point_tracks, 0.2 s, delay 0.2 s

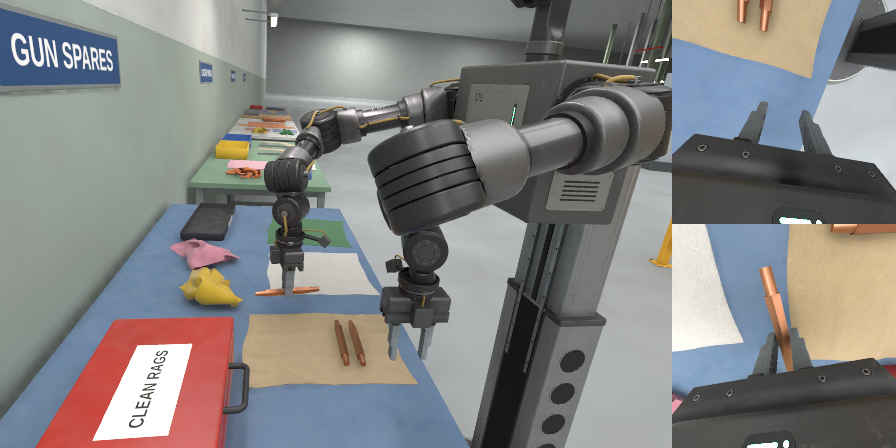R -121 162 1024, -8 95 31, 31 32 -89, 18. L 130 231 747, -7 94 32, 99 2 15, 45. Base. Camera 1351, 7 -95 -32
0: (288.7, 243.4, 0.987)
1: (284.9, 284.8, 1.041)
2: (288.0, 292.0, 1.007)
10: (415.5, 291.3, 0.708)
11: (423.9, 350.0, 0.751)
12: (389.2, 350.9, 0.742)
base: (0.000, 0.000, 0.000)

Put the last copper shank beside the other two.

0: (306.3, 244.2, 0.961)
1: (300.3, 287.8, 1.010)
2: (306.8, 292.9, 0.987)
10: (415.6, 291.3, 0.708)
11: (423.9, 350.1, 0.751)
12: (389.2, 350.9, 0.742)
